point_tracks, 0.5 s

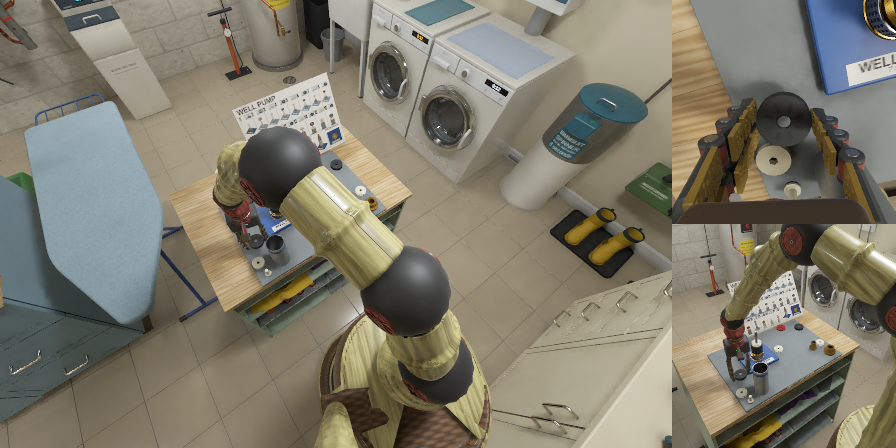R -287 55 964, -1 49 87, 93 -31 19, 52. Camera 1732, 1 -49 -87
0: (244.8, 221.9, 0.859)
1: (244.2, 241.8, 0.957)
2: (264.1, 235.2, 0.971)

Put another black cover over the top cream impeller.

0: (244.3, 187.2, 0.784)
1: (245.6, 213.2, 0.882)
2: (263.8, 205.5, 0.897)
